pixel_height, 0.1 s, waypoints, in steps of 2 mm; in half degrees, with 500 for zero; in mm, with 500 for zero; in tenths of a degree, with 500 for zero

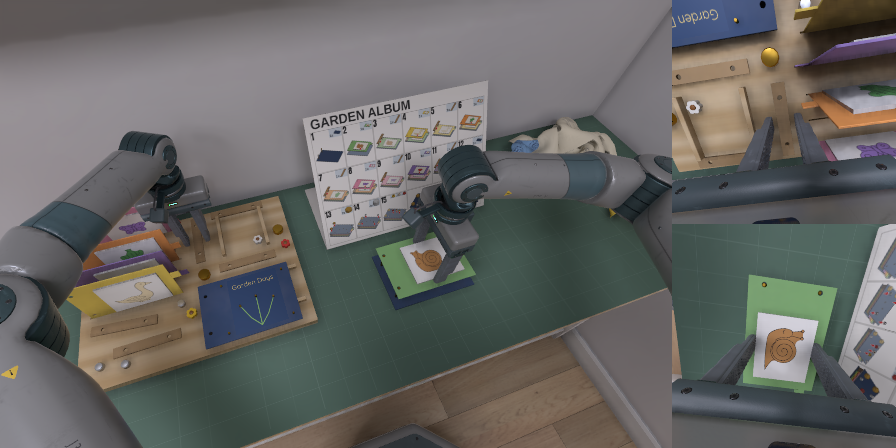R 207 666 379, 1 100 0, -31 0 95, 89. L -311 691 444, 0 100 0, -95 0 -32, 34. Base. Camera 1522, 1 82 57, 100 -1 0

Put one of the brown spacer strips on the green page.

R428257428500499501481 L195236416499499500466 B501500500
